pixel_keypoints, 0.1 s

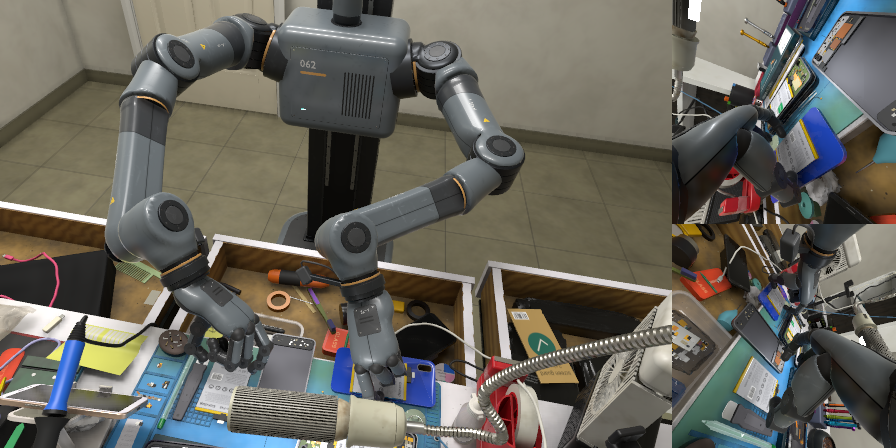R -157 202 651, -14 95 29, 96 20 -20, 37, tips 17 10 114, 27 83 117, 6 44 75, -13 40 66. L 75 230 694, 39 71 59, 1 -65 76, 34, tips 17 -12 113, 27 -80 114, 6 -45 64, -14 -43 56. Camera 767, 6 -73 -68

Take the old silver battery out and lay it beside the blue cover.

R396596501373702500407717502t500502500i500498500m500500499r500500500 L521655494548697497550749492t500503504i500497504m500500500r500500500
